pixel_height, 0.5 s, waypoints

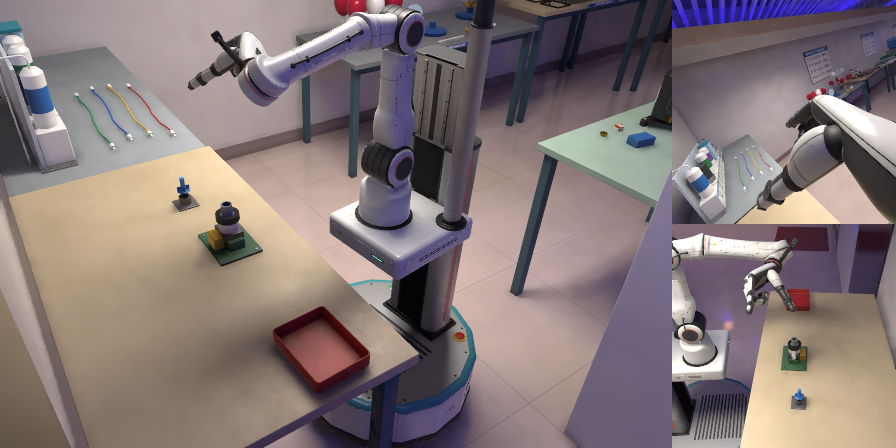R -293 455 1325, -76 42 50, 40 -30 86, 97, tips 21 -16 175, 22 143 178, 9 62 106, -14 57 94, -30 56 85. Base. Camera 866, 1 57 82, 100 -1 0

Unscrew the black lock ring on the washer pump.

R212068401494495493495t500505501i500497500m500499500r500499501l500500500 B500500500
